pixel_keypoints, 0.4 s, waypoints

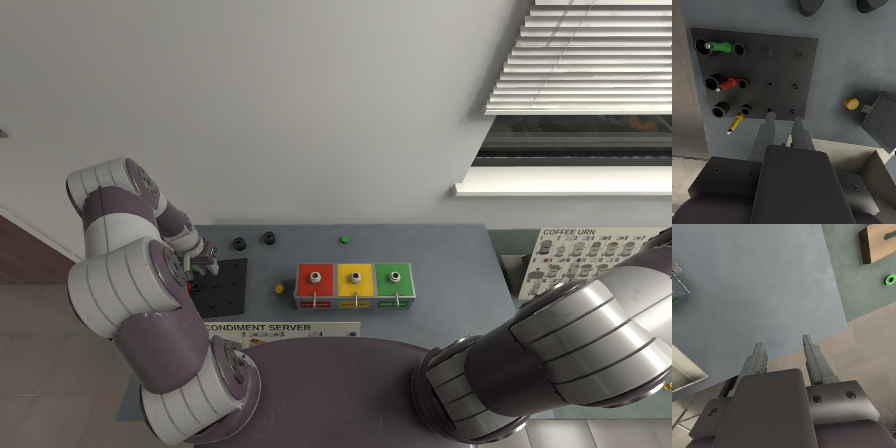R 438 296 708, 1 57 82, 96 23 -16, 52. L -378 134 866, 2 58 82, 100 -1 -1, 26. Base. Head 0 55. Camera 1734, 0 -57 -82

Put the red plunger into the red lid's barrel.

R706660500 L322538518350567516335568516 E501500
